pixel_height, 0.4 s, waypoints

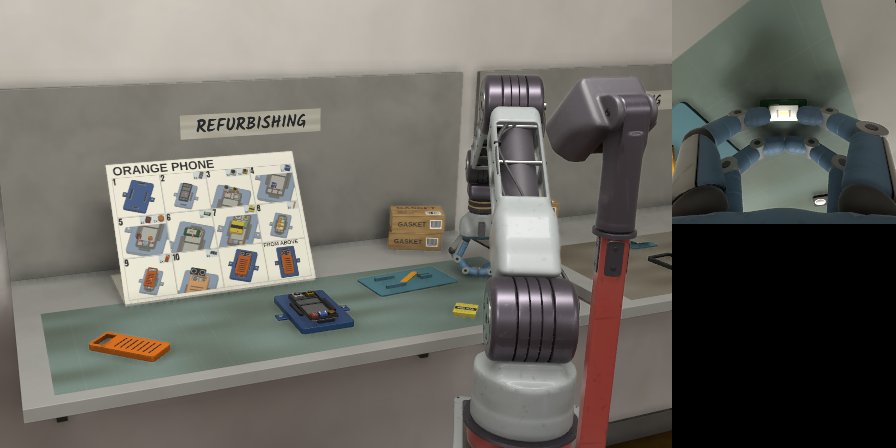R 331 659 1802, 0 100 1, 100 0 -9, 25, tips 18 -20 130, 18 21 130, -18 7 131, -18 -7 130. Base. Camera 661, 0 29 96, 100 -1 0

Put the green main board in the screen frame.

R476271006500500500484t500507497i500490495m500493495r500507495 B500500500
